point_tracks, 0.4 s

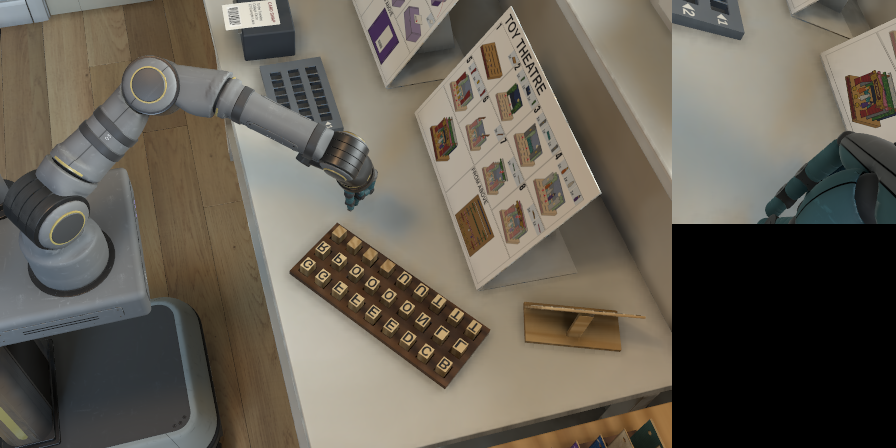R 32 -38 1453, -18 68 71, 60 -50 63, 0, tips 13 31 105, 13 47 105, 5 37 62. Base. Camera 1255, 3 -54 -84
0: (366.7, 153.0, 1.368)
1: (349.6, 204.5, 1.447)
2: (356.1, 199.3, 1.460)
3: (0.013, 0.031, 0.105)
4: (0.013, 0.047, 0.105)
5: (0.005, 0.037, 0.062)
base: (0.000, 0.000, 0.000)

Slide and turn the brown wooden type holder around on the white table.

0: (365.5, 166.1, 1.399)
1: (348.5, 216.4, 1.477)
2: (355.0, 211.1, 1.490)
3: (0.012, 0.032, 0.105)
4: (0.014, 0.047, 0.106)
base: (0.000, 0.000, 0.001)
